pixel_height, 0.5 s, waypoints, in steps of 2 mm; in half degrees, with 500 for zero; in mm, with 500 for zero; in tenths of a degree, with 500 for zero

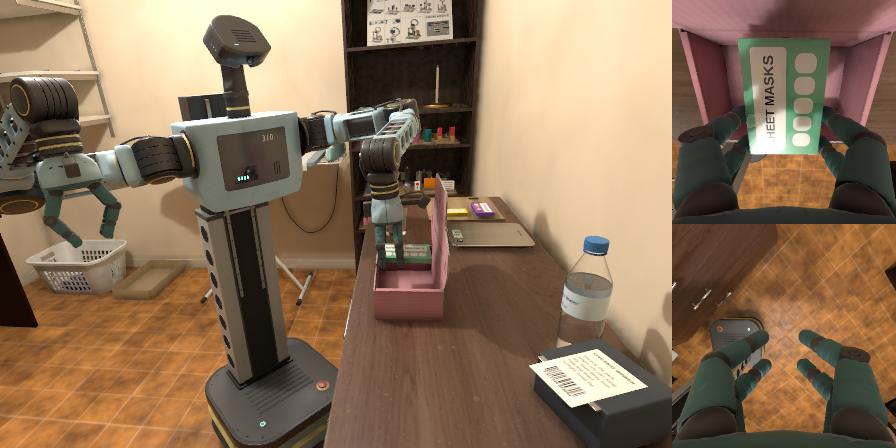R -436 218 600, 9 99 -11, -77 0 -64, 30, tips 18 -23 131, 19 23 131, -19 23 131, -19 -23 131. L 99 369 765, 8 100 -1, -14 0 -99, 69, tips 19 42 131, 19 -43 131, -19 -42 131, -19 42 131. Base. Camera 1270, -2 36 93, 100 7 0

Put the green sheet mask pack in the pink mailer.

R089233526500500500501t500499500i500500500m500500500r500500500 L395284411500501500485t500491499i500516499m500515499r500484499 B500500500
